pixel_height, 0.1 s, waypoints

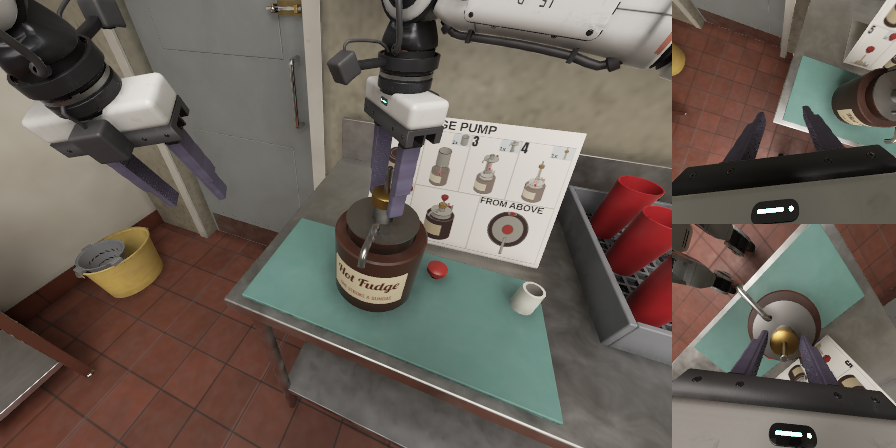R 82 255 352, 0 100 0, -30 0 95, 56. L -213 228 326, 11 92 37, 99 -14 4, 66. Base. Camera 488, 0 67 75, 100 0 0

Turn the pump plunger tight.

R385196233500416500500 L194191260 B500500500
